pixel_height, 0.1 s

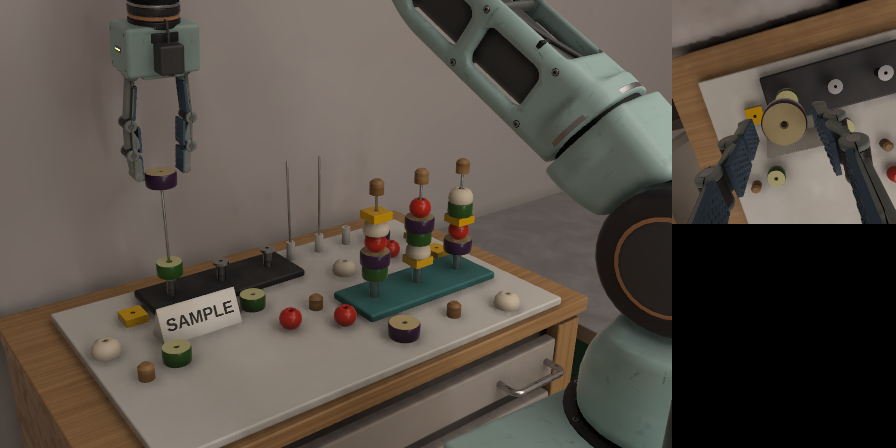R -234 294 956, -7 99 9, 81 0 59, 53. Base. Camera 517, 0 37 93, 100 0 0

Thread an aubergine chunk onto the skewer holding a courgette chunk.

R158150235496500497500 B500500500
